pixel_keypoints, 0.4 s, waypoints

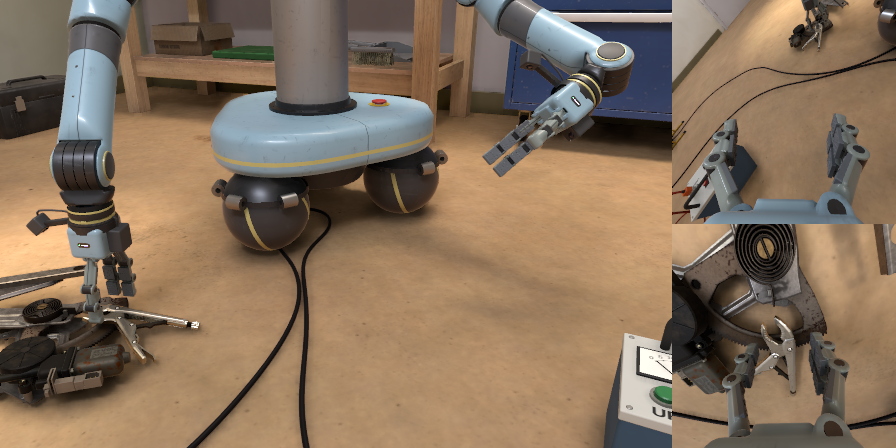R -359 127 847, -1 91 42, 12 -41 90, 65. L 261 -101 803, -75 63 -21, -15 14 98, 104. Camera 502, -2 -91 -41

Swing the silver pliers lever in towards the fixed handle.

R275444501244572440285545491 L724329500
